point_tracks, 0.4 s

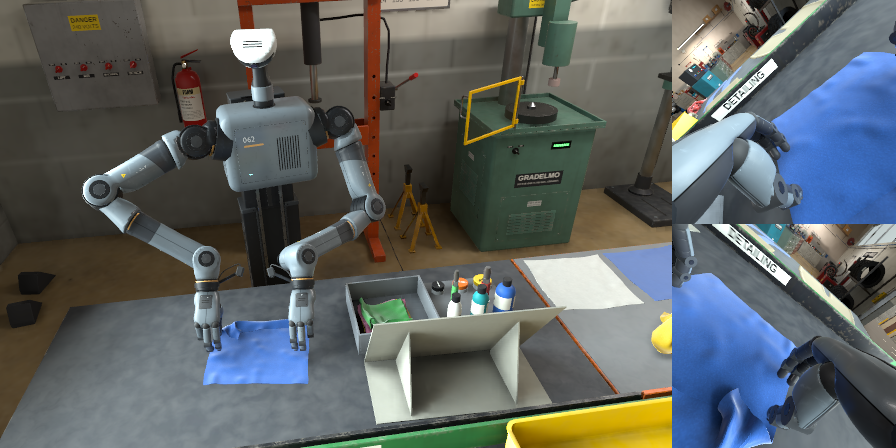R -327 317 1340, 3 87 49, 5 49 -87, 39, tips 16 19 124, 26 74 125, 6 74 125, -13 40 67. L -100 311 1334, 4 87 49, -3 -49 87, 46, tips 17 -16 123, 26 -78 124, 6 -78 125, -13 -40 67. Base. Camera 1782, -4 -87 -50
0: (209.2, 303.5, 1.282)
1: (217.8, 330.8, 1.366)
2: (214.2, 345.6, 1.314)
3: (0.016, 0.019, 0.124)
4: (0.026, 0.074, 0.125)
5: (0.006, 0.074, 0.125)
6: (-0.013, 0.040, 0.067)
10: (295.0, 302.0, 1.275)
11: (299.0, 328.5, 1.362)
12: (298.1, 345.2, 1.305)
13: (0.017, -0.016, 0.123)
14: (0.026, -0.078, 0.124)
15: (0.006, -0.078, 0.125)
16: (-0.013, -0.040, 0.067)
base: (0.000, 0.000, 0.000)

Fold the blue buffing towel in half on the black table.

0: (209.4, 304.7, 1.285)
1: (218.1, 331.7, 1.369)
2: (214.5, 346.6, 1.317)
3: (0.017, 0.019, 0.123)
4: (0.026, 0.075, 0.125)
5: (0.006, 0.075, 0.124)
10: (295.0, 303.5, 1.276)
11: (299.0, 329.7, 1.364)
12: (298.1, 346.5, 1.307)
13: (0.017, -0.015, 0.123)
